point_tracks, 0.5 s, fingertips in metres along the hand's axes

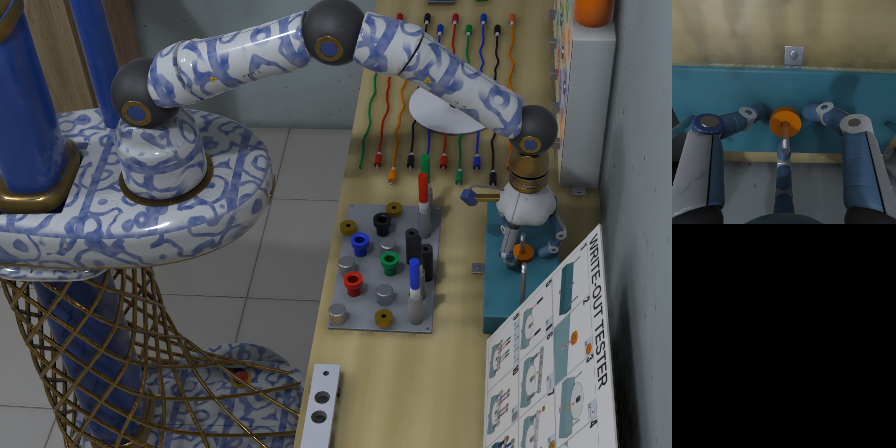R 305 43 1751, 6 73 69, 58 -59 57, 50, tips 0 -33 146, 28 16 146, -30 17 146. Base. Camera 1302, -7 -73 -68
0: (525.8, 194.9, 1.669)
1: (510.9, 262.2, 1.731)
2: (531.3, 236.6, 1.771)
3 thumb: (0.000, -0.033, 0.146)
4 index: (0.028, 0.016, 0.146)
5 middle: (-0.030, 0.017, 0.146)
base: (0.000, 0.000, 0.000)

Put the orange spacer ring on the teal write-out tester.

0: (527.0, 182.8, 1.652)
1: (512.2, 250.6, 1.715)
2: (531.8, 226.3, 1.753)
3 thumb: (0.000, -0.029, 0.146)
4 index: (0.025, 0.015, 0.146)
5 middle: (-0.029, 0.017, 0.147)
